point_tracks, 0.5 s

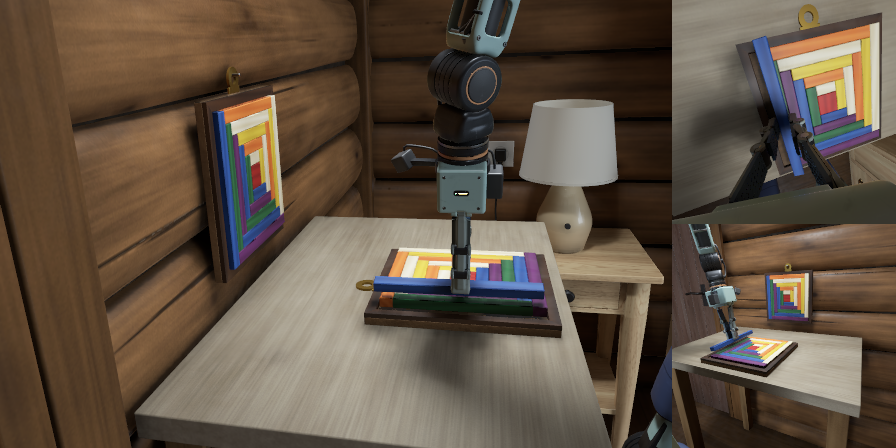R 178 72 835, 9 87 48, 21 -49 85, 19. Base. Camera 403, -5 -95 -30
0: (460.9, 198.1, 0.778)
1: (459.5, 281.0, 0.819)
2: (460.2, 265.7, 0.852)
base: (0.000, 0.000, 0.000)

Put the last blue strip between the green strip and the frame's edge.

0: (466.2, 205.6, 0.762)
1: (464.7, 288.2, 0.806)
2: (465.4, 274.5, 0.834)
